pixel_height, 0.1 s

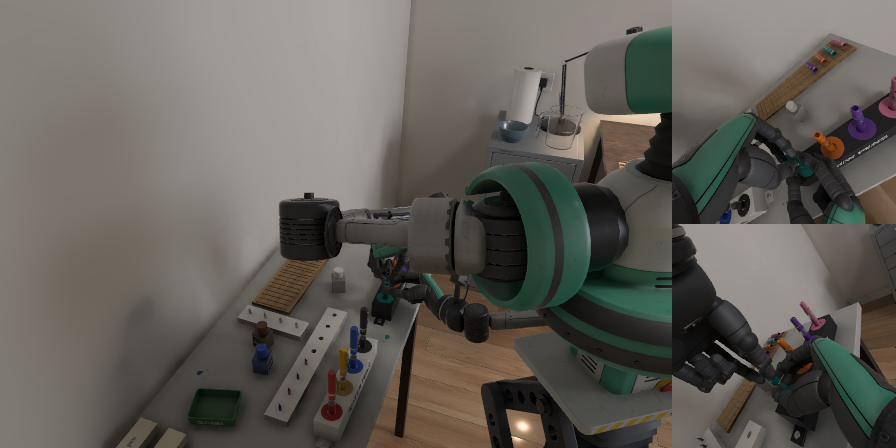R 122 767 934, -95 21 22, 22 -1 97, 7, tips 16 35 124, 24 56 125, 8 57 125, -10 43 56, -22 42 51. L 120 730 933, 1 100 -1, 92 -1 -39, 2, tips 16 -38 124, 24 -55 126, 6 -55 125, -10 -40 64, -21 -39 57. Base. Camera 840, 0 54 84, 100 0 0

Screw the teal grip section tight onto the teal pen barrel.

R388286073500500500493t503528487i496485493m498488494r500500500l500500500 L387274110501557499498t501485494i498510496m500508497r500500498l501499498 B500500500
